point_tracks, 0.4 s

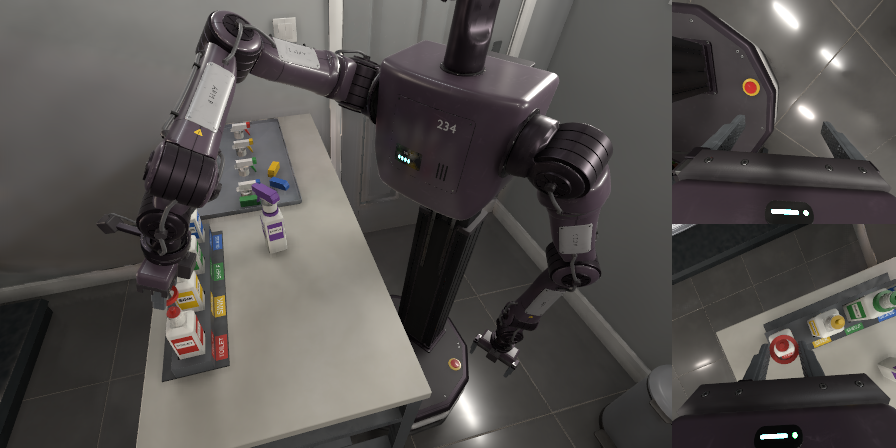R -310 123 669, -32 67 67, 5 -69 72, 40. L 512 458 1229, 1 71 70, 74 47 -48, 110. Base. Camera 1625, 0 -72 -69
0: (164.7, 249.6, 0.588)
1: (157.7, 304.9, 0.647)
2: (170.5, 277.4, 0.690)
10: (499.4, 342.8, 1.145)
11: (507.2, 373.3, 1.197)
12: (470.5, 348.0, 1.260)
base: (0.000, 0.000, 0.000)

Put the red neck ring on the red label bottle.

0: (163.5, 248.0, 0.590)
1: (161.0, 294.5, 0.663)
2: (165.6, 284.9, 0.678)
10: (499.0, 342.5, 1.145)
11: (507.0, 373.0, 1.197)
12: (470.3, 347.8, 1.261)
base: (0.000, 0.002, 0.011)
